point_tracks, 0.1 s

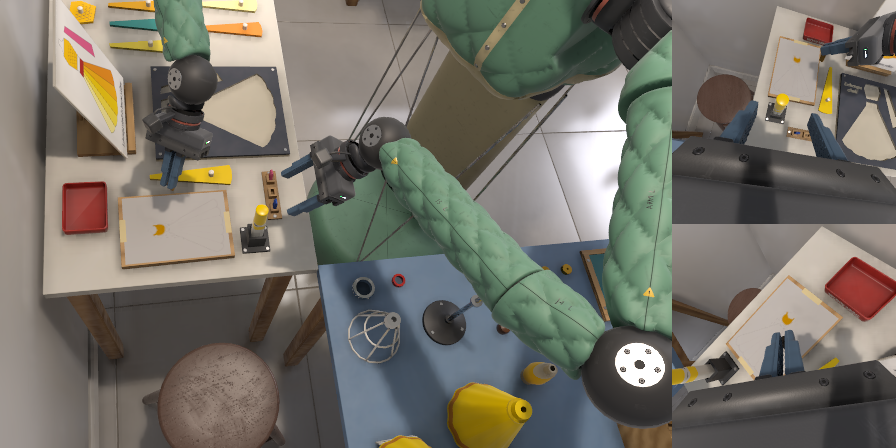R -328 -85 1140, -33 85 41, -92 -39 8, 5. L -81 -60 1071, -78 36 51, -17 -91 37, 68. Camera 1171, 22 -40 -89
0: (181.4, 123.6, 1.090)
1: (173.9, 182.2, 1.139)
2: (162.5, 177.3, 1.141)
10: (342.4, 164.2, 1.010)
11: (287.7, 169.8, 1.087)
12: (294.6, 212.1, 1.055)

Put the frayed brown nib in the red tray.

0: (172.1, 128.9, 1.081)
1: (159.2, 184.8, 1.133)
2: (151.0, 179.7, 1.136)
10: (342.2, 164.2, 1.010)
11: (287.4, 169.1, 1.088)
12: (294.6, 212.8, 1.055)
